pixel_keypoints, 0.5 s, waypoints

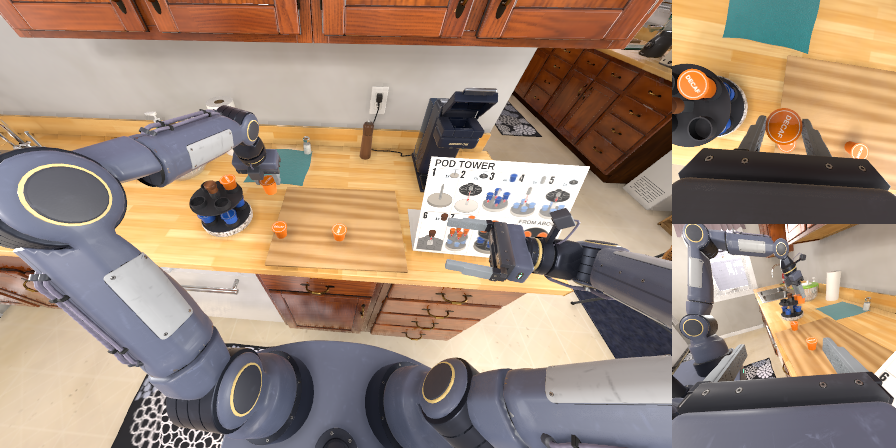R 244 38 466, -93 -14 35, 35 -68 65, 110. L -207 -133 679, 0 32 95, 100 0 0, 50. Base. Camera 1548, 0 -63 -77

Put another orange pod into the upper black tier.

R685542500615563500615494500 L350360496380399504359405484
